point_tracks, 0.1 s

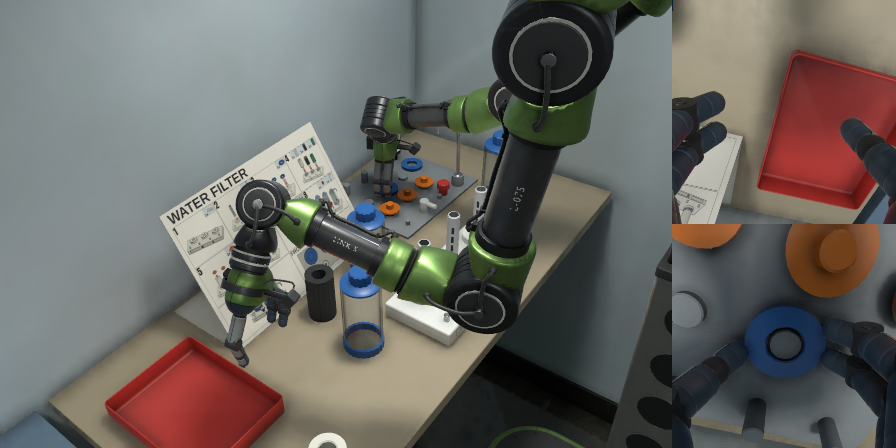R 126 -98 1693, 6 81 59, -25 58 -77, 50, tips 0 -34 145, 12 34 146, -12 32 147. L -123 184 1106, 8 77 63, -49 58 -65, 79, tips 0 49 146, 12 -48 147, -12 -48 147. Base. Camera 1774, -6 -80 -60
0: (384.7, 141.5, 1.622)
1: (388.0, 176.3, 1.720)
2: (382.6, 191.3, 1.666)
3: (0.000, -0.034, 0.145)
4: (0.012, 0.034, 0.146)
5: (-0.012, 0.032, 0.147)
10: (247.3, 283.2, 1.030)
11: (241.6, 357.6, 1.074)
12: (276.0, 315.7, 1.138)
13: (0.000, 0.049, 0.146)
14: (0.012, -0.048, 0.147)
15: (-0.012, -0.048, 0.147)
base: (0.000, 0.000, 0.000)

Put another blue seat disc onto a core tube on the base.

0: (385.0, 130.4, 1.600)
1: (387.7, 168.0, 1.691)
2: (383.6, 179.5, 1.650)
3: (0.000, -0.025, 0.143)
4: (0.012, 0.027, 0.146)
5: (-0.012, 0.025, 0.145)
10: (247.3, 283.2, 1.030)
11: (241.6, 357.6, 1.074)
12: (276.1, 315.6, 1.138)
